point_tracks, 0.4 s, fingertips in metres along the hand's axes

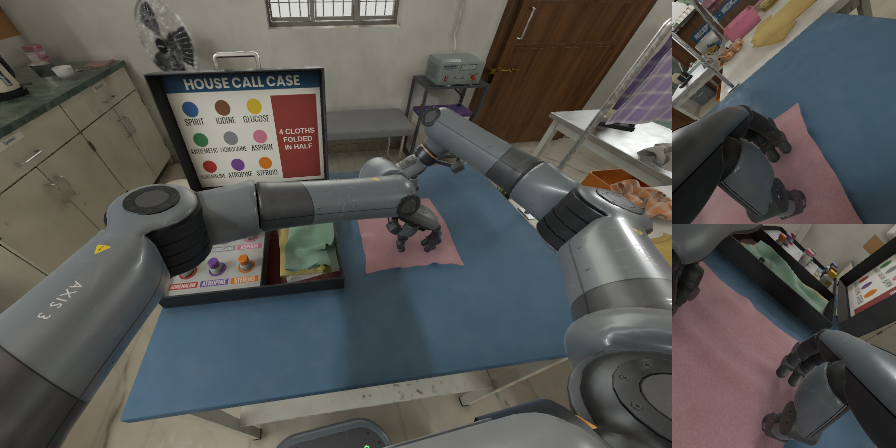R 175 -68 728, 0 70 72, -99 9 -9, 45, tips 17 16 124, 26 78 125, 6 78 124, -13 40 66. L 193 54 610, 0 70 71, -99 10 -10, 45, tips 17 -16 123, 26 -78 124, 6 -78 124, -13 -40 67. Base. Head -11 46. Camera 499, 0 -70 -72
0: (402.9, 164.6, 0.642)
1: (405.5, 199.0, 0.731)
2: (384.1, 200.9, 0.725)
3 thumb: (0.017, 0.016, 0.124)
4 index: (0.026, 0.078, 0.125)
5 middle: (0.006, 0.078, 0.124)
6 ring: (-0.013, 0.040, 0.066)
10: (426.3, 208.5, 0.525)
11: (400.7, 246.3, 0.607)
12: (426.2, 243.4, 0.613)
13 thumb: (0.017, -0.016, 0.123)
14 index: (0.026, -0.078, 0.124)
15 middle: (0.006, -0.078, 0.124)
16 ring: (-0.013, -0.040, 0.067)
base: (0.000, 0.000, 0.000)
head: (-0.200, 0.799)

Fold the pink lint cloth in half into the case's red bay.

0: (401.6, 167.2, 0.647)
1: (404.4, 201.1, 0.736)
2: (383.1, 203.0, 0.730)
4 index: (0.027, 0.077, 0.125)
5 middle: (0.006, 0.077, 0.124)
6 ring: (-0.013, 0.040, 0.067)
10: (424.1, 211.1, 0.531)
11: (399.4, 248.3, 0.613)
12: (424.6, 245.3, 0.619)
14 index: (0.026, -0.077, 0.124)
